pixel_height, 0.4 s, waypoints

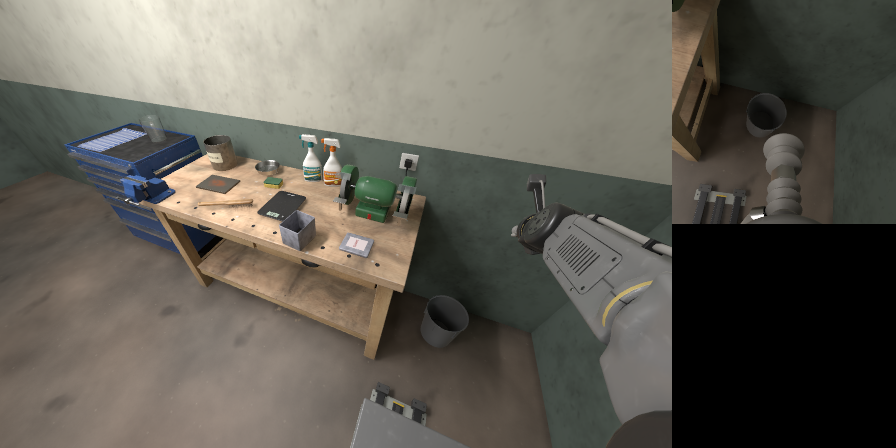R 403 365 391, 36 62 70, 90 -43 -8, 40. Base. Camera 758, 0 66 75, 100 0 0

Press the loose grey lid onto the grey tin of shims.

R517230392500500500500 B544500571
